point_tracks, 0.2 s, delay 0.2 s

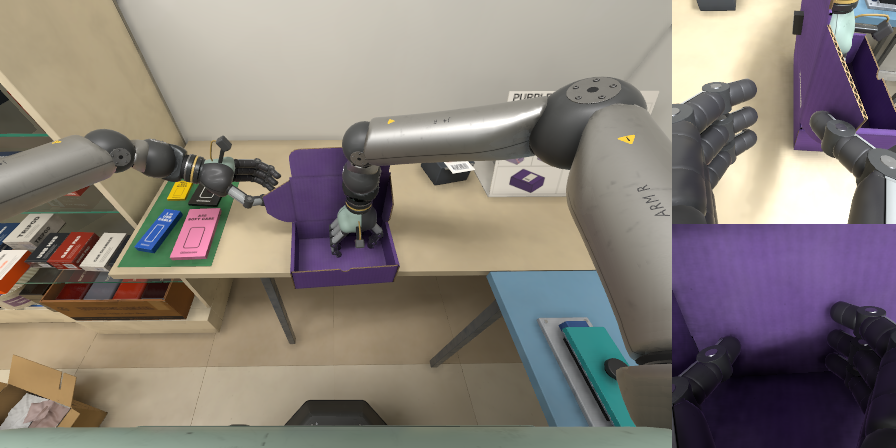R 49 54 705, -1 65 76, -100 5 -6, 69, tips 0 -44 145, 23 43 146, 0 42 147, -23 42 146. L -155 -80 628, 90 22 38, 7 77 -63, 41, tips 0 30 144, 23 -29 147, 0 -29 146, -23 -30 147. Base. Head 0 50. Camera 594, 0 -64 -77
0: (356.6, 212.5, 0.614)
1: (369.9, 242.6, 0.708)
2: (336.7, 244.5, 0.702)
3: (0.000, -0.044, 0.145)
4: (0.023, 0.043, 0.146)
5: (0.000, 0.042, 0.147)
6: (-0.023, 0.042, 0.146)
10: (214.5, 174.1, 0.583)
11: (267.9, 198.3, 0.609)
12: (270.0, 180.3, 0.648)
13: (0.000, 0.030, 0.144)
14: (0.023, -0.029, 0.147)
15: (0.000, -0.029, 0.146)
16: (-0.023, -0.030, 0.147)
base: (0.000, 0.000, 0.000)
head: (-0.001, 0.872)

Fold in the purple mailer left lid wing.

0: (356.3, 215.3, 0.624)
1: (370.9, 245.0, 0.716)
2: (336.0, 247.1, 0.711)
3: (0.000, -0.045, 0.146)
4: (0.023, 0.043, 0.147)
5: (0.000, 0.046, 0.147)
6: (-0.023, 0.048, 0.147)
10: (230.0, 184.9, 0.562)
11: (284.6, 209.6, 0.587)
12: (285.8, 190.1, 0.627)
13: (0.000, 0.030, 0.145)
14: (0.023, -0.030, 0.146)
